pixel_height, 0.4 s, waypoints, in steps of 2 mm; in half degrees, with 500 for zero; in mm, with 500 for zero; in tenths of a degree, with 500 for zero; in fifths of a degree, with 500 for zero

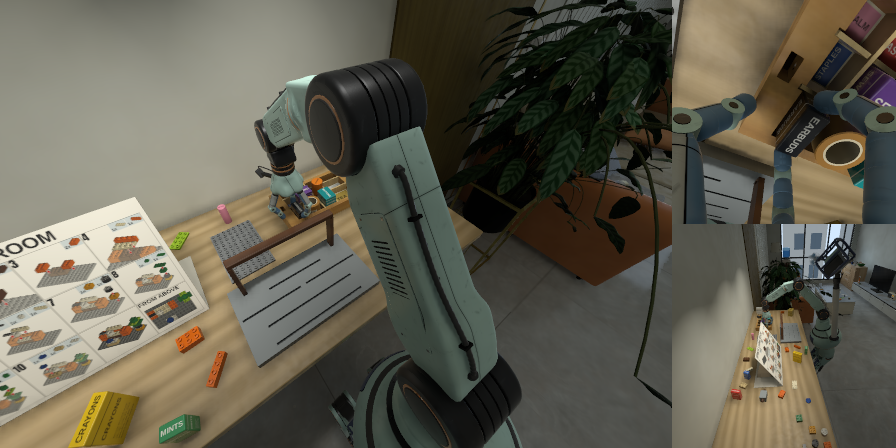R -133 524 518, 3 100 0, 82 -2 57, 58, tips 0 -35 146, 33 18 146, -33 18 146. Base. Head -36 49. Camera 1529, 0 75 66, 100 0 0

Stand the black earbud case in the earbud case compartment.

R292209502500500500514t500492500i504504500m495504500 E500500
